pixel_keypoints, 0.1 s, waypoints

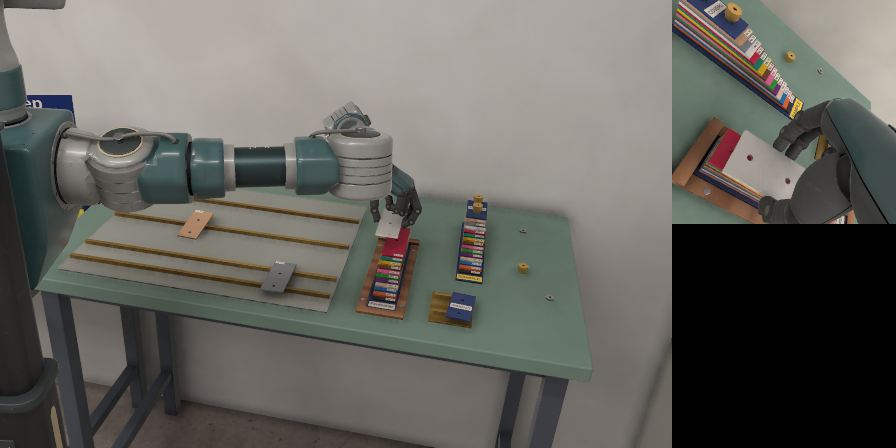R 116 -12 1447, -5 88 47, 98 14 -16, 43, tips 14 16 124, 23 74 125, 6 74 125, -9 40 64, -21 39 57. Base. Camera 768, 4 -88 -48

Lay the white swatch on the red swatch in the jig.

R567412506548490505575496505t500502500i501498499m500499500r500500501l500500500 B500499500
